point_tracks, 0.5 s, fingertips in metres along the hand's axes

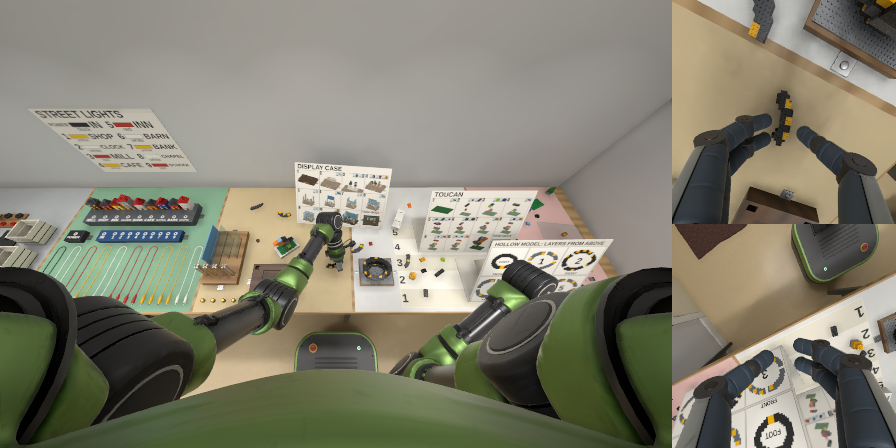R 497 266 683, -1 51 86, -93 -33 19, 21, tips 0 -20 145, 12 19 146, -12 18 146. L -2 162 967, -1 50 86, 34 81 -47, 27, tips 0 23 146, 12 -22 147, -12 -21 147. Base. Head 0 59. Camera 960, 0 -51 -86
0: (527.3, 302.1, 0.580)
1: (505.2, 313.0, 0.679)
2: (490.9, 307.7, 0.687)
3 thumb: (0.000, -0.020, 0.145)
4 index: (0.012, 0.019, 0.146)
5 middle: (-0.012, 0.018, 0.146)
10: (334.8, 249.3, 0.863)
11: (336.4, 265.3, 0.956)
12: (332.7, 255.6, 0.978)
13 thumb: (0.000, 0.023, 0.146)
14 index: (0.012, -0.022, 0.147)
15 middle: (-0.012, -0.021, 0.147)
base: (0.000, 0.000, 0.000)
head: (0.001, 1.030)

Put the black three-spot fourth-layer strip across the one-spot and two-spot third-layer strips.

0: (527.3, 302.1, 0.580)
1: (505.3, 313.0, 0.679)
2: (490.9, 307.6, 0.687)
3 thumb: (0.000, -0.019, 0.145)
10: (334.7, 252.8, 0.889)
11: (336.4, 267.9, 0.982)
12: (332.8, 258.3, 1.004)
14 index: (0.012, -0.021, 0.147)
